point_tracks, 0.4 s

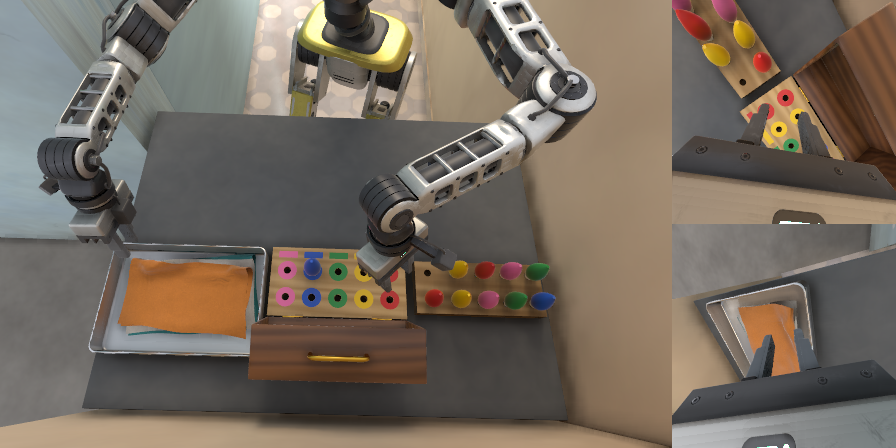R -405 39 698, -4 65 76, 1 -76 65, 28. L 106 91 639, 18 57 80, -74 61 -26, 41. Base. Camera 1561, 2 -37 -93
0: (96.5, 199.7, 0.607)
1: (120.4, 253.3, 0.682)
2: (130.2, 233.4, 0.713)
10: (391.0, 238.3, 0.543)
11: (382.8, 285.9, 0.631)
12: (407.1, 263.3, 0.647)
base: (0.000, 0.000, 0.000)

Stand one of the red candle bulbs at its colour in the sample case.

0: (96.5, 199.6, 0.606)
1: (120.3, 253.2, 0.682)
2: (130.2, 233.3, 0.713)
10: (433.9, 251.2, 0.547)
11: (419.9, 296.6, 0.635)
12: (443.1, 273.9, 0.651)
